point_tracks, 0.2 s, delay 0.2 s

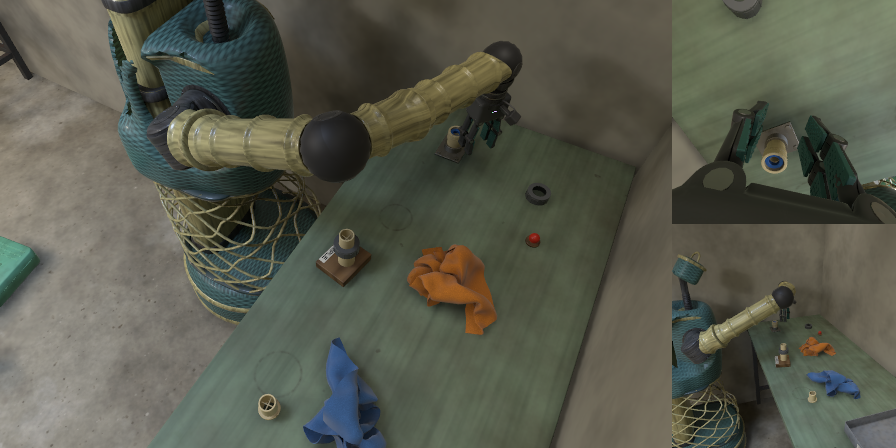R 353 -209 1263, 1 58 81, -93 30 -20, 51. Base. Camera 1003, -1 -59 -81
0: (487.5, 101.9, 1.165)
1: (488.7, 135.4, 1.270)
2: (463.7, 143.1, 1.256)
base: (0.000, 0.000, 0.000)

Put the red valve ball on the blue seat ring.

0: (513.4, 126.9, 1.113)
1: (512.7, 159.8, 1.218)
2: (486.6, 168.2, 1.203)
